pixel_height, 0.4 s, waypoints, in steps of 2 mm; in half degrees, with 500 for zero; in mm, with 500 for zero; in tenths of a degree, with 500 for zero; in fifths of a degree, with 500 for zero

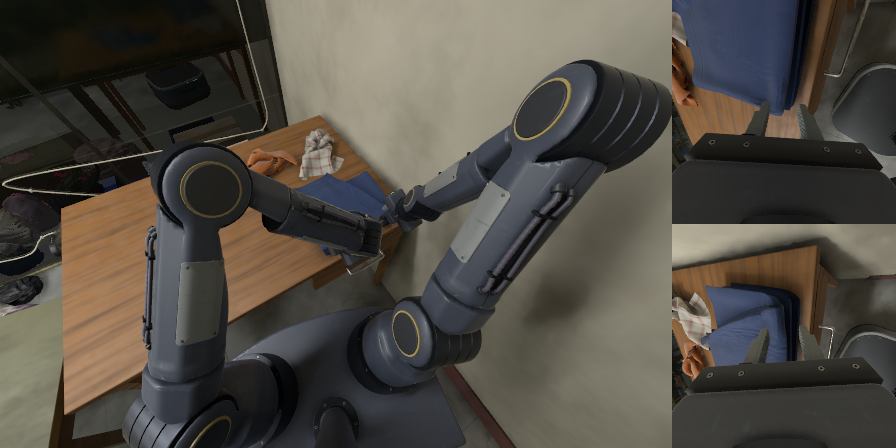R 172 639 443, -12 87 47, 54 46 -71, 43. L 1 637 337, -25 88 40, 46 48 -75, 40. Base. Head -17 57. Camera 1504, 0 84 54, 100 0 0

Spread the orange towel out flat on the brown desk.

R385210447491492494505 L326242448491490493509 B500500500
